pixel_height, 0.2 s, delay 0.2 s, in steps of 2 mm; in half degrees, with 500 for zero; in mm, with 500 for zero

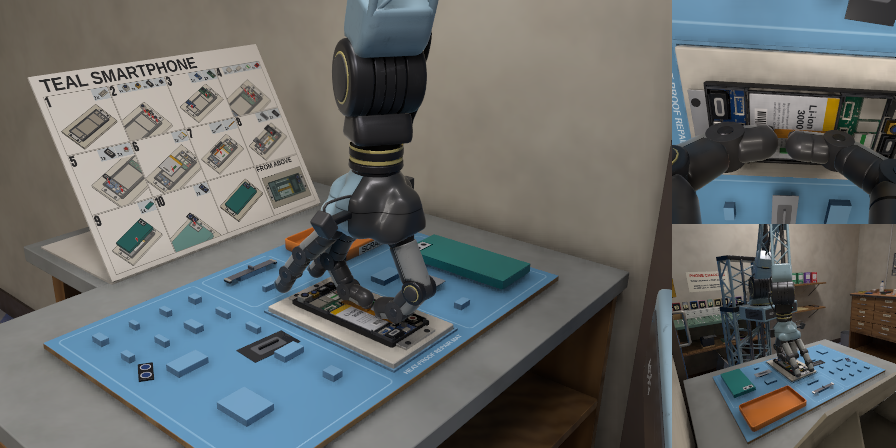R 43 418 779, 0 100 0, -75 0 66, 5, tips 0 -17 157, 30 119 161, 0 12 155, -30 119 162. Camera 1308, 0 37 93, 100 0 0

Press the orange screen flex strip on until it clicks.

R377293457500500500505t500499501i500504496m500504506r500505495
